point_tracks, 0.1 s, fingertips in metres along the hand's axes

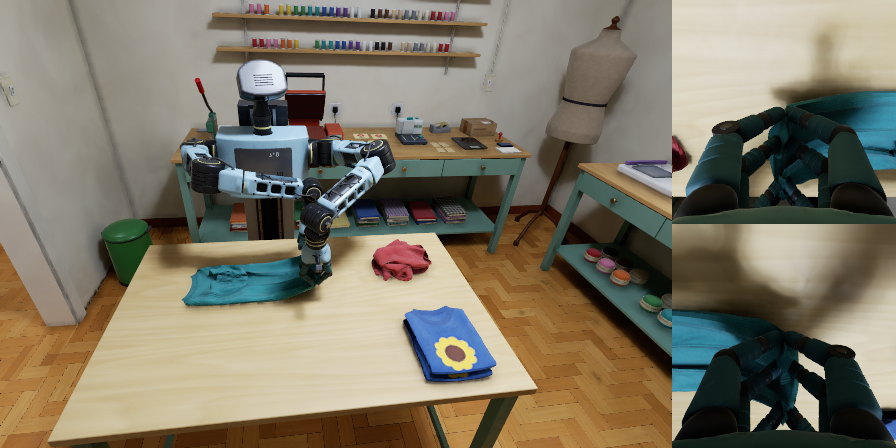R -79 95 1199, -2 90 45, 99 -4 13, 0, tips 18 -9 129, 19 7 128, -19 8 129, -19 -8 128. L -62 161 1093, -5 80 60, -99 4 -13, 0, tips 19 10 128, 19 -7 128, -19 -9 129, -19 8 128. Base. Camera 788, 4 -85 -53
0: (311.2, 219.2, 1.146)
1: (308.4, 251.7, 1.198)
2: (314.4, 251.4, 1.201)
3 thumb: (0.018, -0.009, 0.129)
4 index: (0.019, 0.007, 0.128)
5 middle: (-0.019, 0.008, 0.129)
6 ring: (-0.019, -0.008, 0.128)
10: (315.0, 246.2, 1.021)
11: (311.1, 276.4, 1.092)
12: (317.7, 276.0, 1.094)
13 thumb: (0.019, 0.010, 0.128)
14 index: (0.019, -0.007, 0.128)
15 middle: (-0.019, -0.009, 0.129)
16 ring: (-0.019, 0.008, 0.128)
base: (0.000, 0.000, 0.000)

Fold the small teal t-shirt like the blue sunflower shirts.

0: (311.2, 207.5, 1.124)
1: (309.3, 241.2, 1.177)
2: (315.4, 240.8, 1.179)
3 thumb: (0.018, 0.012, 0.116)
4 index: (0.019, -0.024, 0.106)
5 middle: (-0.019, -0.024, 0.106)
6 ring: (-0.019, 0.024, 0.105)
10: (315.2, 234.2, 0.999)
11: (312.1, 265.6, 1.071)
12: (318.8, 265.1, 1.073)
13 thumb: (0.019, -0.011, 0.116)
14 index: (0.019, 0.023, 0.106)
15 middle: (-0.019, 0.024, 0.106)
16 ring: (-0.019, -0.024, 0.105)
